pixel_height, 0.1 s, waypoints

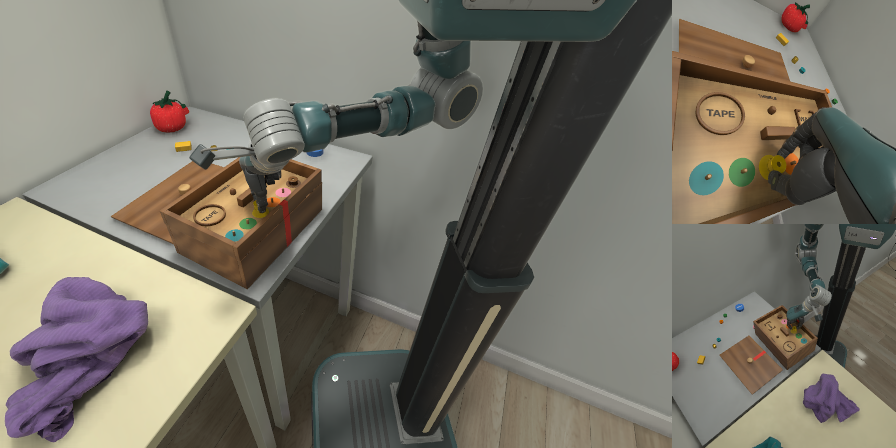R -138 436 542, 0 100 0, -43 0 90, 8, tips 15 30 124, 15 61 126, 6 45 63, -10 42 56, -22 42 51. Base. Camera 550, 2 67 74, 100 -3 0

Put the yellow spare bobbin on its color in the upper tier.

R259202108499501499492t501511497i502490497m500500500r500500500l501500500 B500500500
